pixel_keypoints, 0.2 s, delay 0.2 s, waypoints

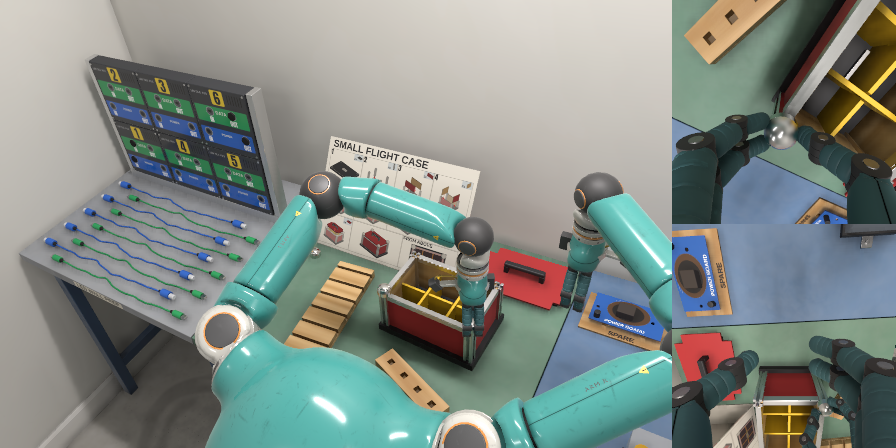R 455 128 1119, 12 75 65, -53 60 -60, 45, tips 0 -32 145, 12 30 146, -12 30 147. L 278 201 1226, 13 76 64, 9 -65 75, 23, tips 0 19 145, 12 -20 146, -12 -20 147. Base. Camera 1124, -12 -75 -65

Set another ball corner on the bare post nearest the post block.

R749530500743585499734616502t500501500i500500500m500500500 L634585502632637497634652506t500494498i500505498m500505498 B500500500
